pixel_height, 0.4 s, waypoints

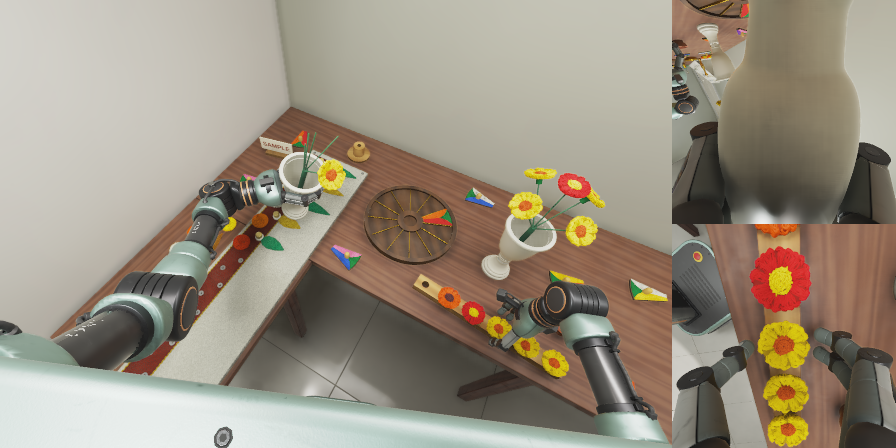R 398 785 213, -11 99 8, 59 0 81, 66, tips 0 -42 146, 12 41 147, -12 41 146. L -46 585 514, 96 -1 28, -27 -25 93, 43, tips 0 35 143, 12 -22 143, -12 -29 145. Base. Camera 823, 0 84 55, 100 0 0

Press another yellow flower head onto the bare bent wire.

R500327038500500500487t500507500i500493500m500493500 L316177238500500500485t500468491i500516496m500526492 B500500500
